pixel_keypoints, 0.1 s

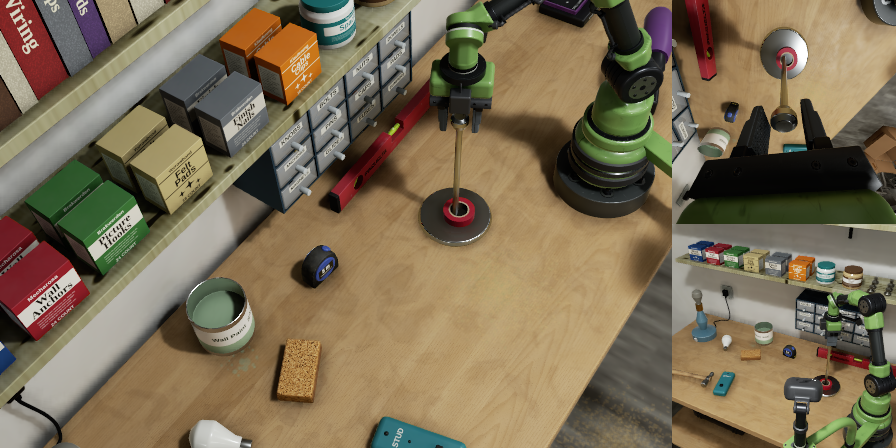R 201 -171 1261, 9 60 80, 98 8 -17, 40. Camera 1179, -9 -60 -79

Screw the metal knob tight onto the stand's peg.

R625258500608340499636343501
